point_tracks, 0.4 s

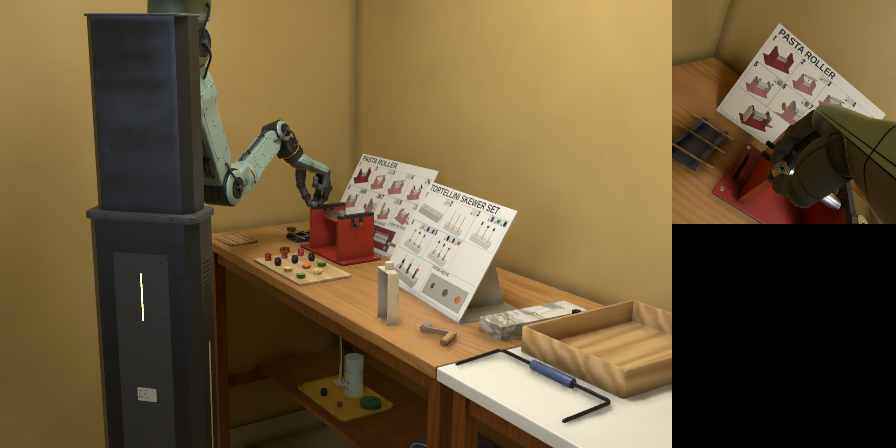R -71 -74 2577, 5 96 27, 85 -19 49, 12, tips 16 40 148, 33 69 149, 9 73 150, -13 52 67. Base. Camera 1523, 1 -97 -23
0: (310.1, 161.7, 2.545)
1: (308.1, 200.2, 2.570)
2: (316.8, 198.4, 2.585)
3: (0.016, 0.040, 0.148)
4: (0.033, 0.069, 0.149)
5: (0.009, 0.073, 0.150)
6: (-0.013, 0.052, 0.067)
base: (0.000, 0.000, 0.000)

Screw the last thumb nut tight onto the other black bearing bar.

0: (310.5, 161.6, 2.543)
1: (308.0, 200.1, 2.567)
2: (317.7, 198.3, 2.584)
3: (0.016, 0.039, 0.148)
4: (0.033, 0.071, 0.149)
5: (0.010, 0.075, 0.150)
